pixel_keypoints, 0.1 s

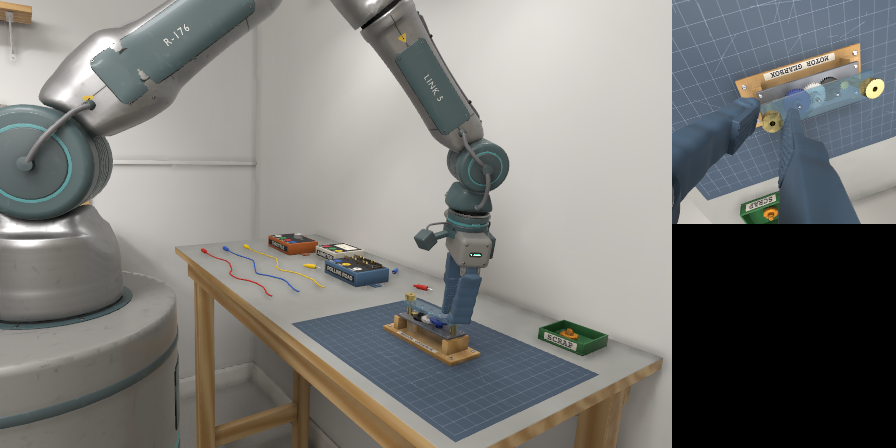R 197 142 776, -5 94 34, -2 -34 94, 25. Base. Camera 344, 4 -98 -17

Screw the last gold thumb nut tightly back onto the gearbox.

R629527502622635503602615494 B500500500
